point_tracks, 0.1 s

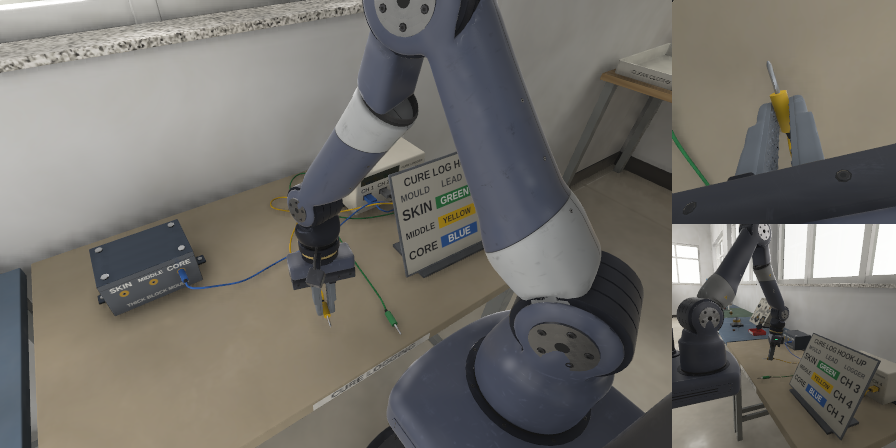R -21 154 723, 6 85 52, -96 18 -20, 12. Base. Camera 645, -1 -75 -66
0: (319.0, 253.4, 0.660)
1: (332.2, 303.3, 0.726)
2: (315.8, 307.1, 0.720)
base: (0.000, 0.000, 0.000)

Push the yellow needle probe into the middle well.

0: (303.1, 246.6, 0.652)
1: (311.6, 300.1, 0.713)
2: (300.8, 300.0, 0.714)
